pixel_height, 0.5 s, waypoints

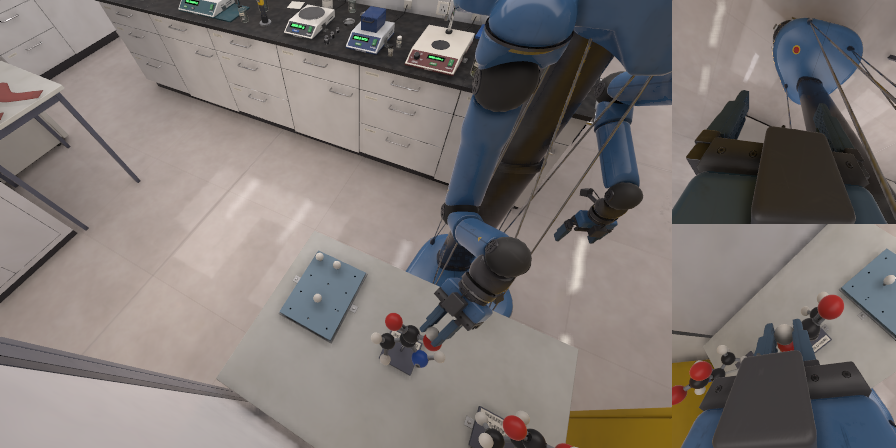R 163 692 153, -55 70 -45, -50 15 85, 26. L 738 939 510, 0 100 0, -99 0 12, 94. Base. Camera 1002, -5 84 53, 100 6 0

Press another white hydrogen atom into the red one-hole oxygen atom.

R432334302499500499474 L574236063
